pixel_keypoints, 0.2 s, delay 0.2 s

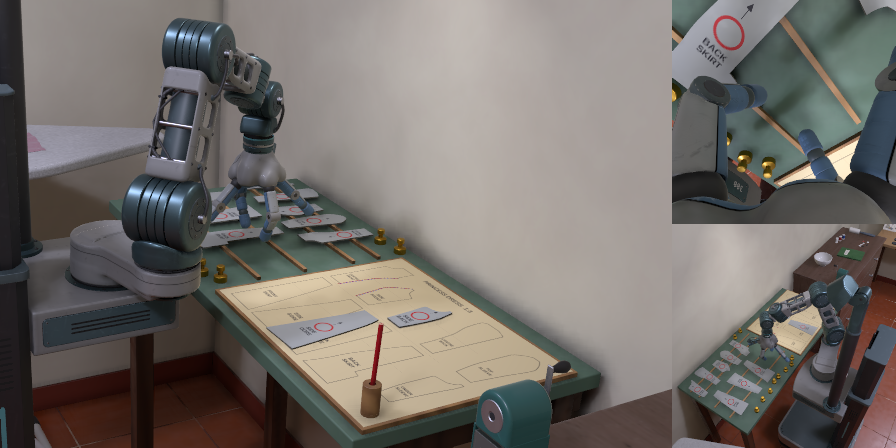R -160 5 1971, -7 93 36, 56 33 -76, 55, tips 0 -37 158, 124 0 138, 0 37 157, -124 0 138. Base. Camera 770, 7 -93 -35

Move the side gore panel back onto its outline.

R439440456427519459447541454t500500500i499500500m500500500r500500500 B500500500
